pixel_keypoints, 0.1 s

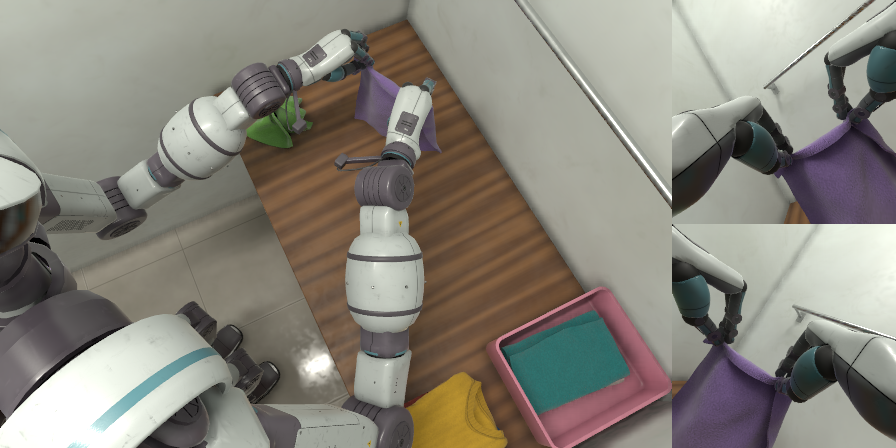R 168 -260 997, 31 -42 86, 27 -82 -50, 2, tips 21 44 153, 29 64 155, 6 67 156. L 60 -352 1029, 61 -18 77, -55 61 57, 0, tips 20 -47 154, 30 -63 155, 5 -59 154. Base. Camera 1148, 0 -33 -94

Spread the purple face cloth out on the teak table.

R568332503577319501580308504t505533487i499477489m501487493 L492248501523263503530248499t505465485i498524489m502509495 B500500500
